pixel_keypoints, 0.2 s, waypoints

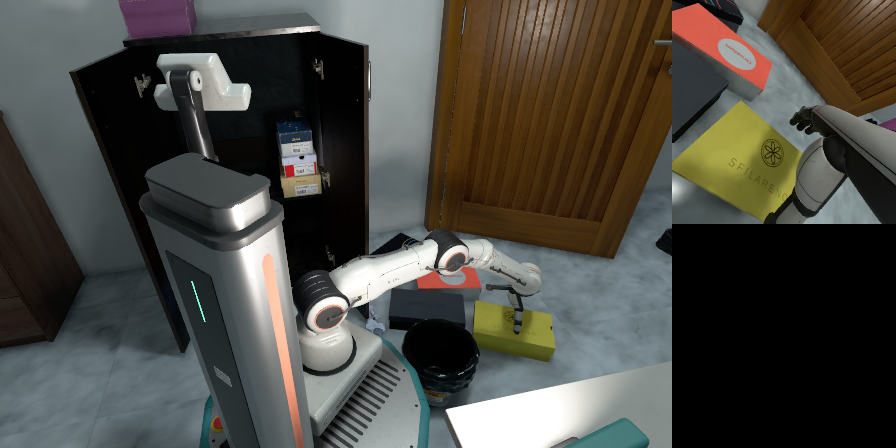R 680 336 1541, 17 88 45, 32 -48 82, 136, tips 22 -38 162, 30 170 162, 6 171 163, -18 171 157, -40 167 130. Base. Camera 1315, -5 -83 -56

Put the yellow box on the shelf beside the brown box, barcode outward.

R677601509677659509675618508t500500500i500500500r500500500l500500500 B500500500
